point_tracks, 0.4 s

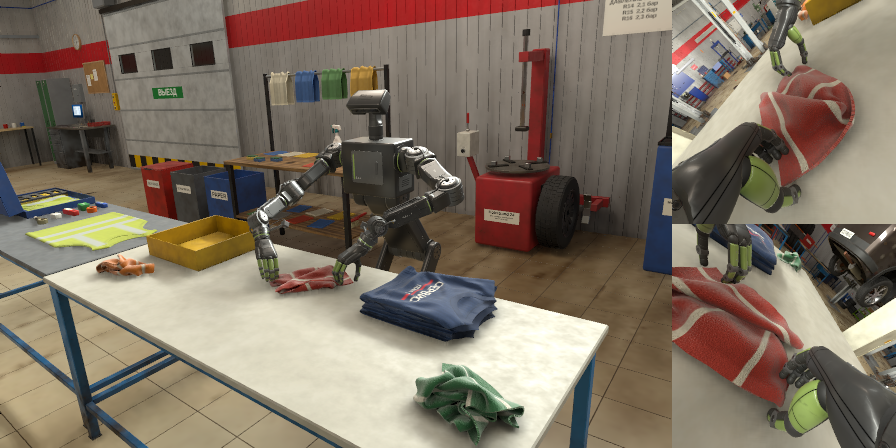R -237 193 1865, 7 97 22, 33 18 -93, 45, tips 15 17 124, 21 76 125, 4 76 125, -13 77 122, -27 79 109. L 42 198 1799, 0 96 28, 97 -7 24, 45, tips 15 -17 124, 21 -77 125, 4 -77 125, -13 -78 121, -27 -79 109. Base. Camera 729, -6 -96 -29
0: (268.5, 243.5, 1.839)
1: (269.9, 272.0, 1.894)
2: (273.6, 276.8, 1.835)
3: (0.015, 0.017, 0.124)
4: (0.021, 0.076, 0.125)
5: (0.004, 0.076, 0.125)
6: (-0.013, 0.077, 0.122)
7: (-0.027, 0.079, 0.109)
10: (346.8, 246.3, 1.765)
11: (355.2, 276.8, 1.807)
12: (337.9, 278.6, 1.792)
13: (0.015, -0.017, 0.124)
14: (0.021, -0.077, 0.125)
15: (0.004, -0.077, 0.125)
16: (-0.013, -0.078, 0.121)
17: (-0.027, -0.079, 0.109)
base: (0.000, 0.000, 0.000)

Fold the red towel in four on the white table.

0: (268.8, 244.9, 1.839)
1: (270.4, 273.5, 1.892)
2: (273.6, 277.8, 1.841)
3: (0.015, 0.022, 0.124)
4: (0.021, 0.072, 0.125)
5: (0.004, 0.072, 0.125)
6: (-0.013, 0.071, 0.122)
7: (-0.027, 0.074, 0.109)
10: (346.9, 247.5, 1.767)
11: (354.3, 277.9, 1.808)
12: (339.4, 279.5, 1.794)
13: (0.015, -0.022, 0.124)
14: (0.021, -0.073, 0.126)
15: (0.004, -0.072, 0.125)
16: (-0.013, -0.073, 0.121)
17: (-0.027, -0.074, 0.109)
